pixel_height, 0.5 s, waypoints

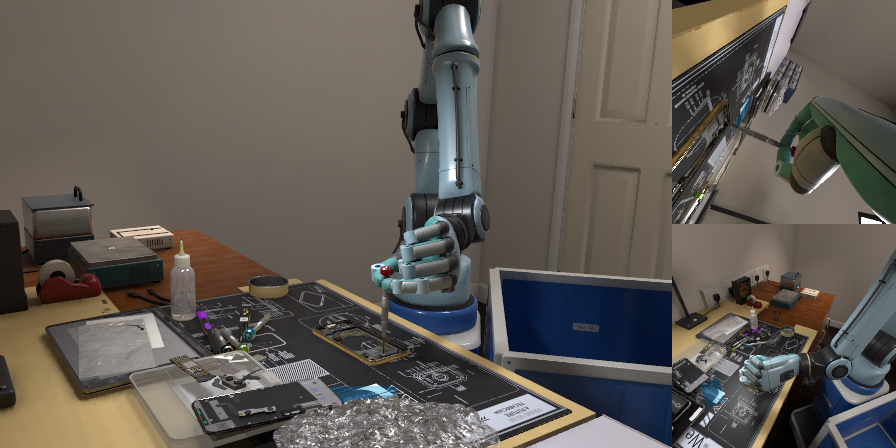R 61 251 809, -89 15 -43, 42 -6 -90, 0, tips 21 45 127, 23 64 129, 8 53 75, -12 51 67, -26 49 61. Camera 361, 0 21 98, 100 -2 0

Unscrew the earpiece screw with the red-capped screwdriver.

R380283109501453500500t503514493i503485490m500500500r500500500l501499500
